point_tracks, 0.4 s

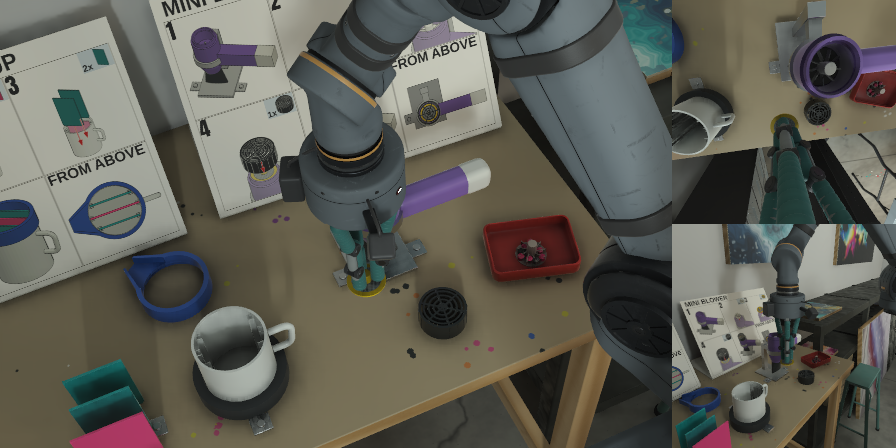R 33 53 992, 9 61 79, 52 -70 48, 11. Camera 938, -9 -61 -79
0: (356.2, 202.7, 0.897)
1: (357.3, 280.1, 0.984)
2: (371.2, 260.1, 0.999)

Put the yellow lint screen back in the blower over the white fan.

0: (353.7, 123.3, 0.859)
1: (360.9, 208.3, 0.948)
2: (364.2, 193.9, 0.959)
